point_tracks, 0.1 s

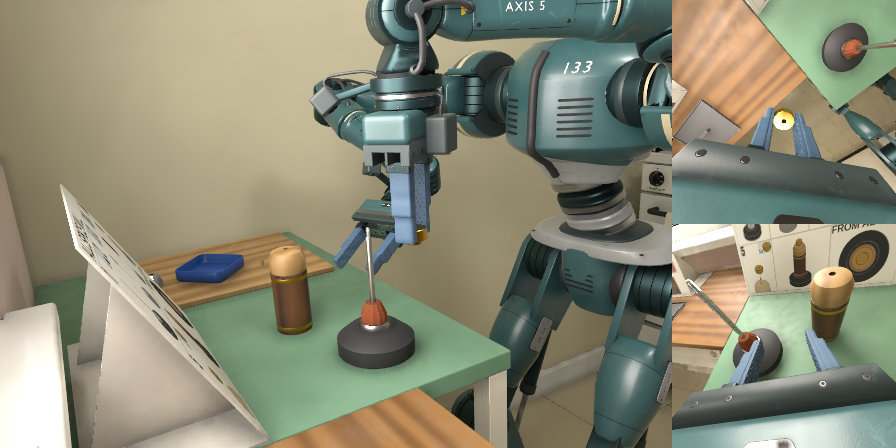R 33 60 880, -56 69 -46, -70 -10 71, 58. L 80 2 582, 8 96 27, 49 -27 83, 26. Base. Camera 1247, -9 -96 -26
0: (395.2, 209.4, 0.935)
1: (374.9, 265.3, 0.853)
2: (338.5, 257.9, 0.908)
10: (406.4, 107.7, 0.550)
11: (420.0, 219.3, 0.601)
12: (403.1, 231.8, 0.563)
base: (0.000, 0.000, 0.000)

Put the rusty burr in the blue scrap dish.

0: (418.4, 204.6, 0.887)
1: (396.6, 269.3, 0.818)
2: (360.5, 259.5, 0.877)
10: (406.4, 107.2, 0.550)
11: (417.5, 220.8, 0.595)
12: (406.0, 229.2, 0.569)
